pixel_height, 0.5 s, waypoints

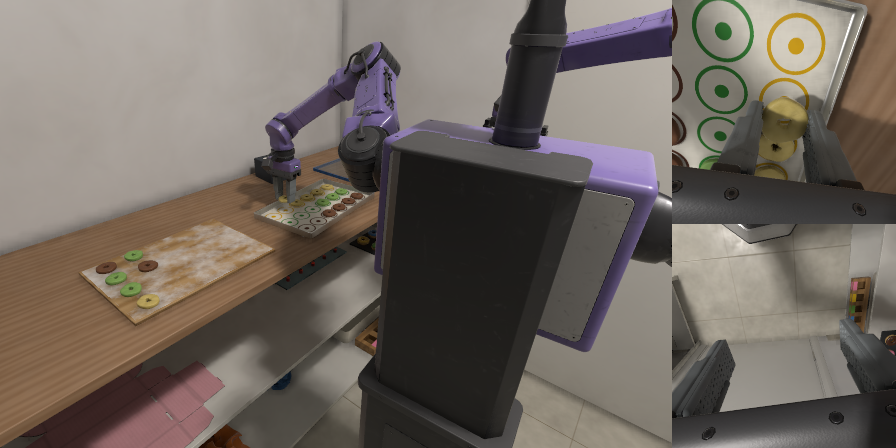R 384 267 831, 0 100 0, -82 0 57, 94. L -149 483 1109, 0 100 1, -83 0 56, 37. Base. Camera 534, 1 46 89, 100 -2 0

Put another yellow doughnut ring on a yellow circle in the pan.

R506159268 L285205019500500500516 B500500500
